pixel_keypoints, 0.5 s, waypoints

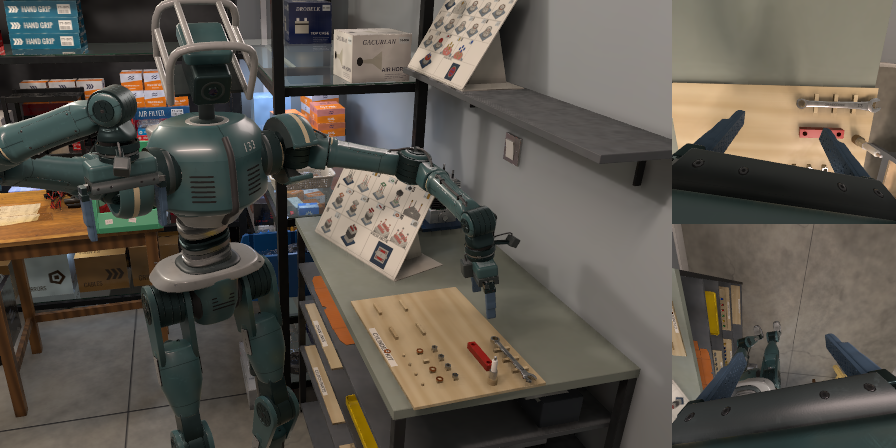R -361 2 1055, -1 92 40, -82 22 -53, 110. L 350 179 1438, 16 89 44, 8 43 -90, 104. Base. Camera 842, 1 -92 -40

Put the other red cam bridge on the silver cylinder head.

R284402500 L640604455658692455632648457 B500500500
